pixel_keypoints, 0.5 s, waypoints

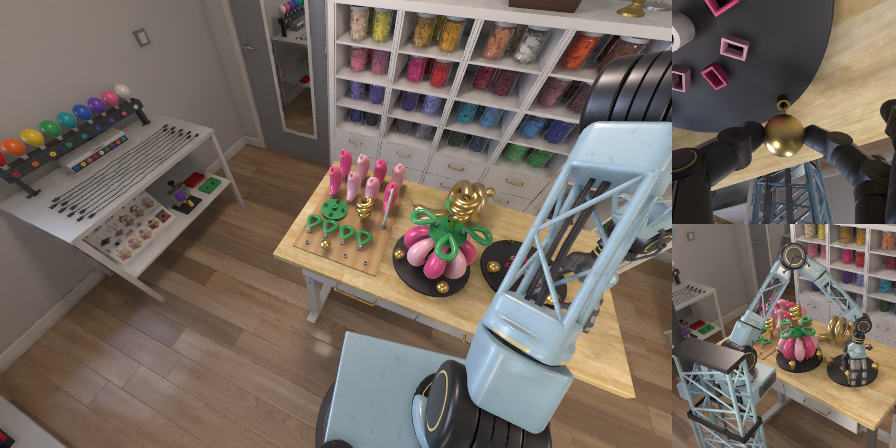R 674 225 785, -19 75 64, 61 60 -52, 33, tips 0 -30 175, 30 96 176, 0 27 177, -30 96 176. Base. Camera 849, 0 -61 -79

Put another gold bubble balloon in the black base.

R744575509708603504720617514t500512496i500500500m500481494r500500500 B500500500
